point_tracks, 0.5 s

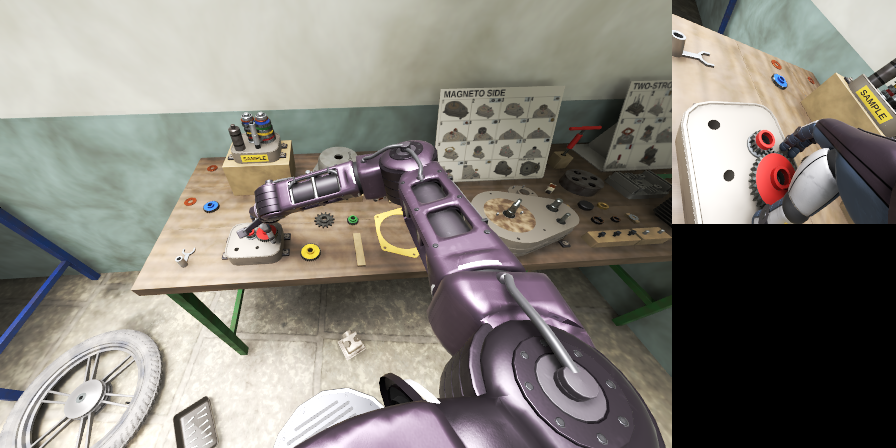R -194 19 655, 1 65 76, -63 -59 51, 67, tips 12 -1 105, 20 79 106, 5 79 105, -8 34 51, -18 34 46. Base. Head -29 49. Camera 556, 0 -66 -75
0: (252.3, 198.0, 0.563)
1: (272.2, 239.7, 0.632)
2: (257.2, 220.6, 0.677)
3: (0.012, -0.001, 0.105)
4: (0.020, 0.079, 0.106)
5: (0.005, 0.079, 0.105)
6: (-0.008, 0.034, 0.051)
7: (-0.018, 0.034, 0.046)
base: (0.000, 0.000, 0.000)
head: (-0.497, 0.849)

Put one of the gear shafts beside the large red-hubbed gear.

0: (248.4, 186.8, 0.537)
1: (269.5, 231.4, 0.607)
2: (254.2, 212.3, 0.651)
3: (0.012, 0.000, 0.105)
6: (-0.008, 0.033, 0.055)
7: (-0.018, 0.032, 0.050)
